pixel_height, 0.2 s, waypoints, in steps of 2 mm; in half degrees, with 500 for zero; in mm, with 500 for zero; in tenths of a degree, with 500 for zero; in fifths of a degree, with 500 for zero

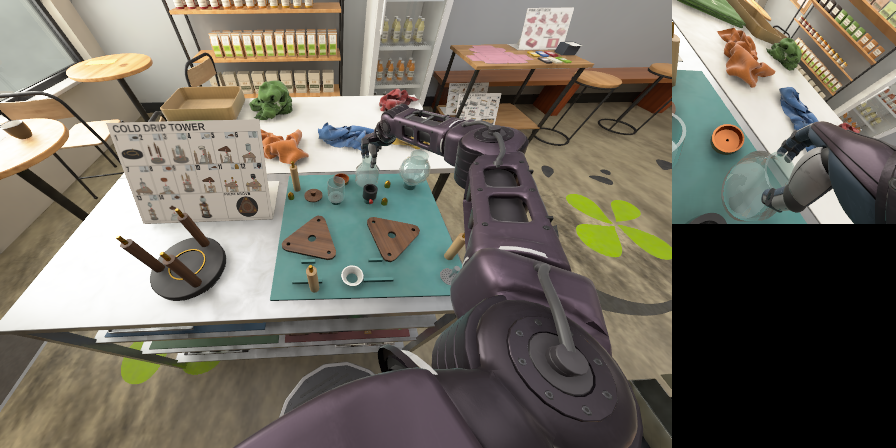R 109 455 632, 0 100 0, -30 0 95, 41, tips 13 11 105, 20 65 105, 5 66 105, -8 33 50, -18 33 45. Base. Head -28 52. Camera 1398, 0 79 62, 100 0 0

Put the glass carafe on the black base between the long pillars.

R367148493500500500485t501518497i499491499m500491498r500500499l500500499 B500500500
